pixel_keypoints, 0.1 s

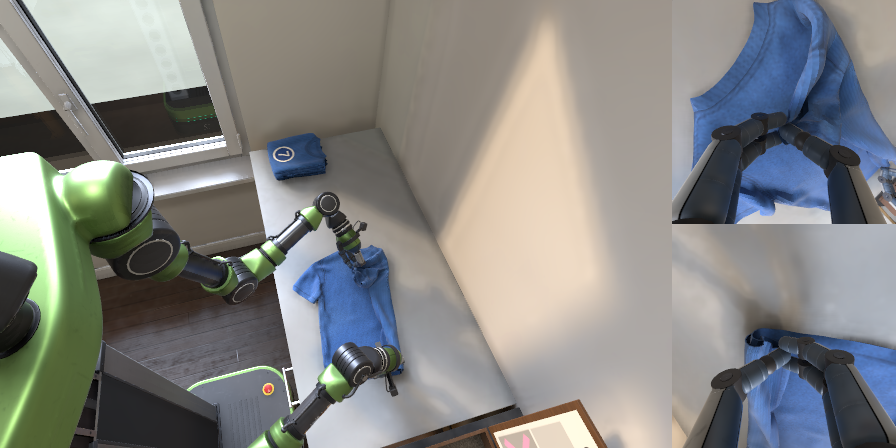R 147 406 1049, 19 49 85, -93 37 -1, 0, tips 0 -1 140, 12 3 143, -12 3 144. L 61 132 1221, 21 72 66, 64 41 -65, 0, tips 0 4 141, 12 -6 145, -12 -7 144. Base. Camera 1925, 1 -56 -83

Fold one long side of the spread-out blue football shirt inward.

R547701500554710500547714500t500510494i500490495m500491496 L511522500521562497514556502t500489494i500511495m500511495 B500500500
